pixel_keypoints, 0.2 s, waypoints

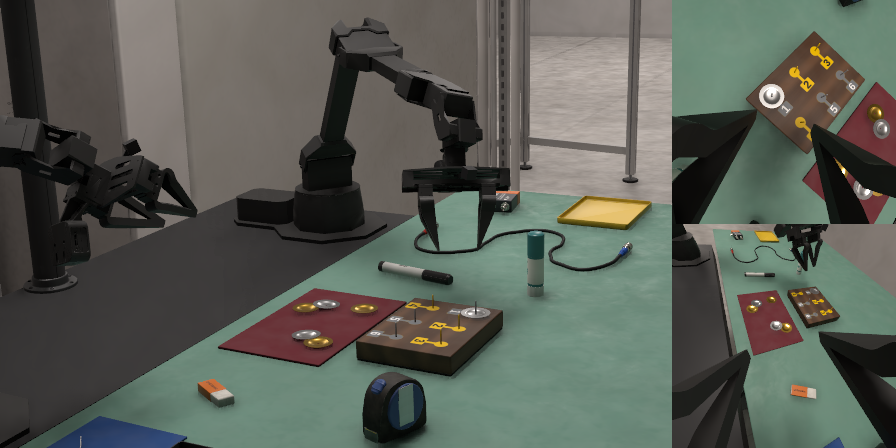R -201 -8 1374, 71 41 58, 68 -18 -71, 66. L 169 26 1553, 1 97 -22, -100 2 2, 52. Camera 573, -4 -96 -27

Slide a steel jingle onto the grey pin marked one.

done
